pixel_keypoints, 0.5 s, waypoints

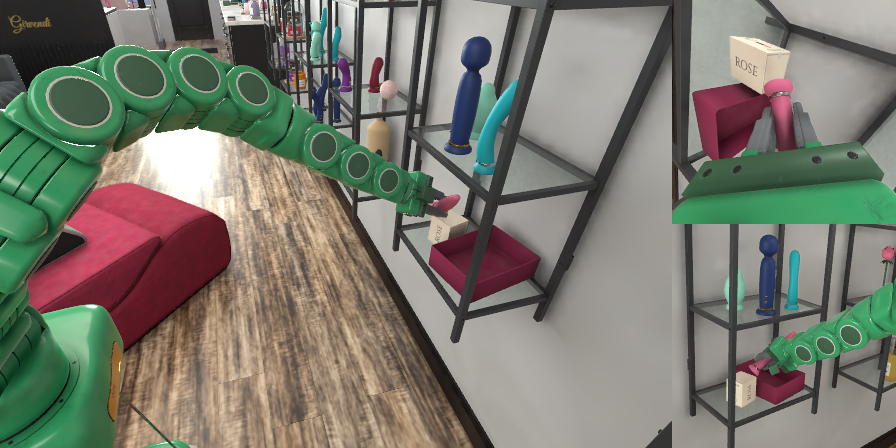R 255 -42 903, 80 26 54, 26 -96 8, 27. Camera 1416, 0 -82 -57

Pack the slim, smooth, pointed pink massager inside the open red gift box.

R558468477592500481602483455
